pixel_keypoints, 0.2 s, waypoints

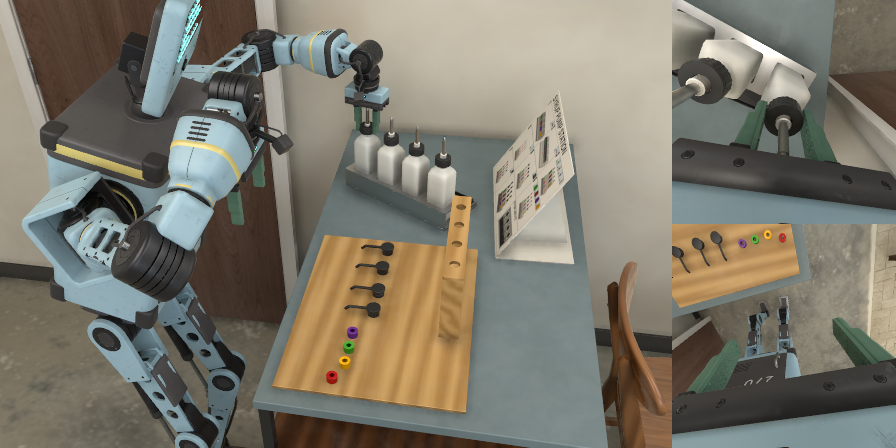R -158 -46 1304, 3 80 60, -23 59 -78, 110. L 86 -266 1986, 4 80 60, -88 -26 40, 40. Base. Camera 1172, -4 -80 -60

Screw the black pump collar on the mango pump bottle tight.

R405375500 L529296500524349503536360497 B500500500
